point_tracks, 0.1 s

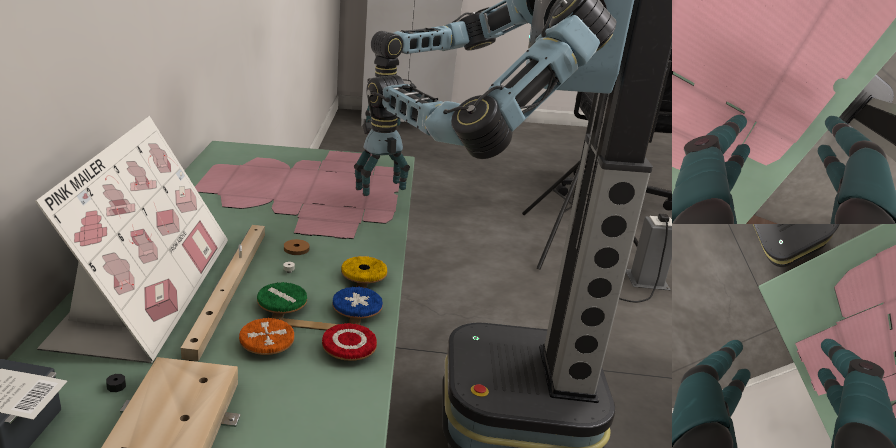R 134 -282 1925, -1 90 43, -52 37 -77, 83, tips 19 -51 133, 19 47 134, -19 47 134, -19 -47 134. L 106 -96 1607, -2 90 44, 91 -16 38, 83, tips 19 51 133, 19 -48 134, -19 -48 134, -19 48 134. Base. Camera 1432, 3 -90 -44
0: (384.4, 80.9, 1.873)
1: (390.8, 118.5, 1.964)
2: (373.9, 127.7, 1.885)
3: (0.019, -0.051, 0.133)
4: (0.019, 0.047, 0.134)
5: (-0.019, 0.047, 0.134)
6: (-0.019, -0.047, 0.134)
10: (382.6, 133.6, 1.555)
11: (399.1, 179.3, 1.627)
12: (360.5, 185.5, 1.588)
13: (0.019, 0.051, 0.133)
14: (0.019, -0.048, 0.134)
15: (-0.019, -0.048, 0.134)
16: (-0.019, 0.048, 0.134)
base: (0.000, 0.000, 0.000)

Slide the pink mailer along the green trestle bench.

0: (378.7, 80.9, 1.866)
1: (390.6, 118.3, 1.960)
2: (363.0, 128.1, 1.876)
3: (0.019, -0.060, 0.131)
4: (0.019, 0.060, 0.131)
5: (-0.019, 0.060, 0.131)
6: (-0.019, -0.060, 0.131)
10: (374.3, 133.0, 1.540)
11: (399.0, 182.8, 1.591)
12: (345.8, 181.6, 1.594)
13: (0.019, 0.060, 0.131)
14: (0.019, -0.060, 0.131)
15: (-0.019, -0.060, 0.131)
16: (-0.019, 0.060, 0.131)
